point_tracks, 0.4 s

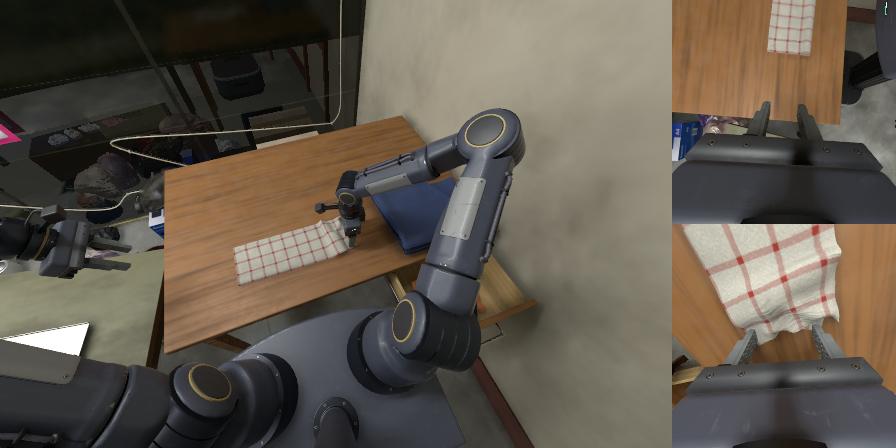R 43 28 825, 2 55 84, -15 -83 54, 80. L -497 78 578, 49 30 81, 35 79 -51, 38. Base. Head -17 57. Camera 1504, 0 -54 -84
0: (349.0, 210.2, 0.724)
1: (350.8, 244.4, 0.798)
2: (345.4, 219.2, 0.852)
10: (48.9, 244.3, 0.480)
11: (121.5, 267.1, 0.563)
12: (123.6, 245.8, 0.593)
base: (0.000, 0.000, 0.000)
head: (-0.300, 1.001)

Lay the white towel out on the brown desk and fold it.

0: (348.5, 208.8, 0.730)
1: (350.7, 245.0, 0.799)
2: (344.7, 216.3, 0.861)
10: (48.9, 244.1, 0.480)
11: (121.6, 267.0, 0.563)
12: (123.6, 245.7, 0.593)
